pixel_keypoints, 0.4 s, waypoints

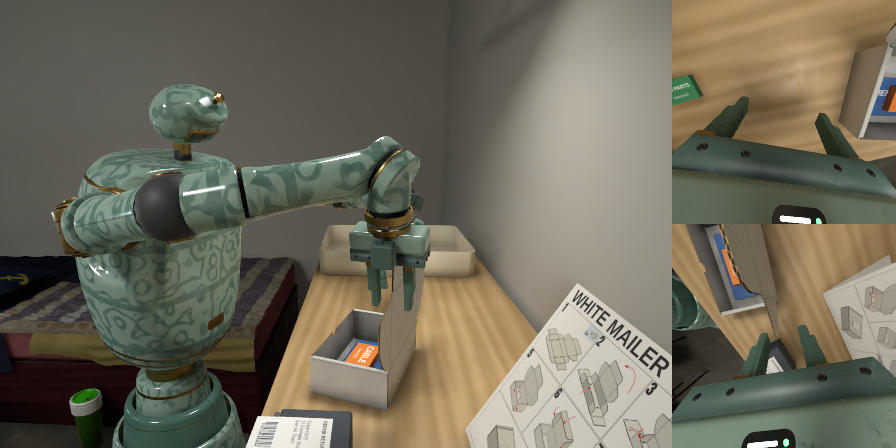R 88 117 672, 9 92 39, 93 7 -37, 40. L 146 138 1114, 15 98 15, -54 21 -81, 94. Base. Camera 502, -1 -97 -23

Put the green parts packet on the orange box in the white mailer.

L561509623567576624568557627
